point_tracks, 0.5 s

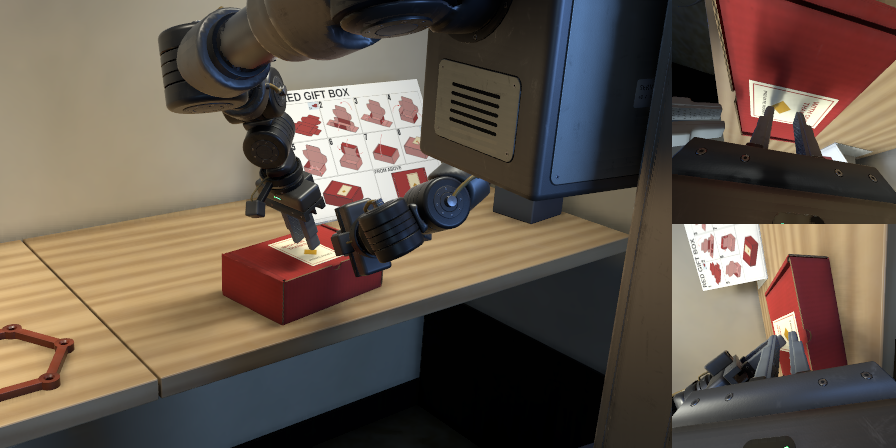R 10 31 1326, -32 11 94, 30 95 -1, 14. L -53 24 1383, 24 76 61, -71 -29 64, 28. Base. Camera 590, 4 -94 -33
0: (367.7, 235.1, 1.213)
1: (338.2, 232.2, 1.326)
2: (344.4, 252.1, 1.326)
10: (284.5, 181.8, 1.310)
11: (294.8, 232.8, 1.398)
12: (314.0, 241.3, 1.367)
base: (0.000, 0.000, 0.000)

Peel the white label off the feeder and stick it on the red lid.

0: (387.9, 221.4, 1.187)
1: (356.2, 219.4, 1.300)
2: (362.5, 239.8, 1.300)
10: (289.0, 193.3, 1.308)
11: (299.1, 243.7, 1.396)
12: (318.4, 252.4, 1.365)
